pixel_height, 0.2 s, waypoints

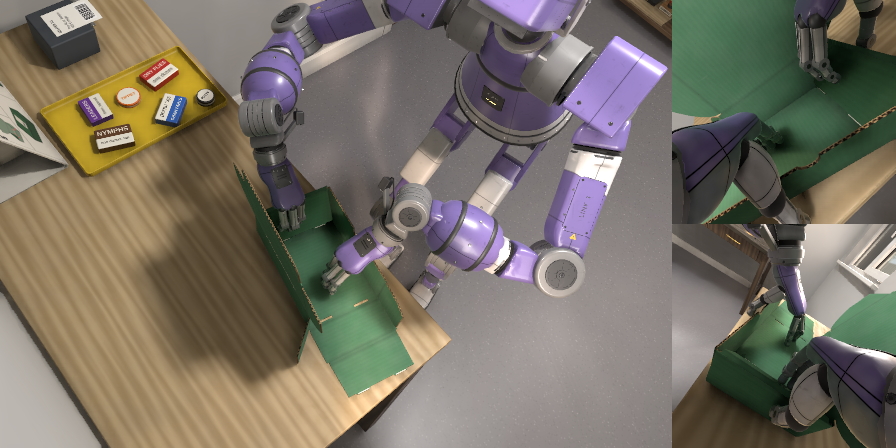R 45 1147 670, 0 100 -1, 48 -1 -88, 30, tips 15 27 124, 21 71 125, 4 72 125, -12 70 122. L 181 1179 567, 7 100 4, 86 -9 49, 96, tips 16 8 122, 21 -106 124, 4 -107 125, -13 -107 122. Base. Camera 1201, 11 87 49, 99 -13 0

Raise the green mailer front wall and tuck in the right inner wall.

R285211045500500500495t500502499i500499500m500498500r500498500 L351267012502500496499t500500500i500500500m501506502r500501500 B500500500
